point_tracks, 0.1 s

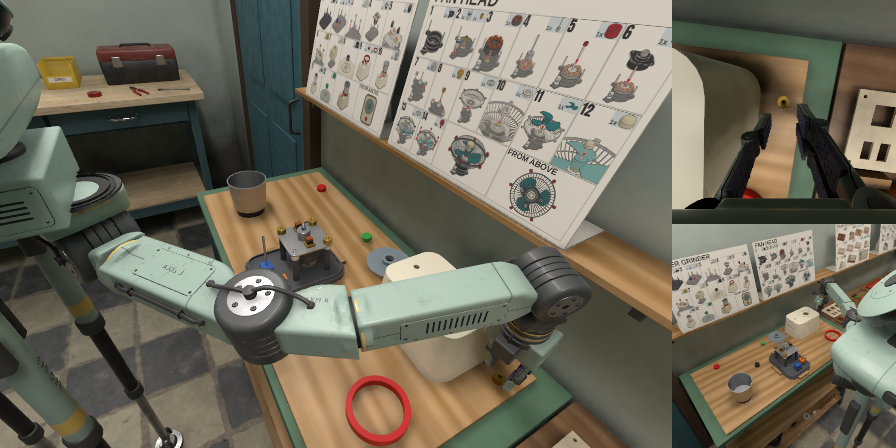R 292 249 584, 12 72 69, 58 51 -64, 32. Base. Camera 615, 3 -81 -58
0: (520.2, 332.1, 0.502)
1: (489.6, 354.8, 0.601)
2: (516.2, 378.1, 0.568)
base: (0.000, 0.000, 0.000)

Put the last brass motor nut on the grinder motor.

0: (520.2, 333.8, 0.518)
1: (490.8, 356.7, 0.615)
2: (517.8, 378.3, 0.583)
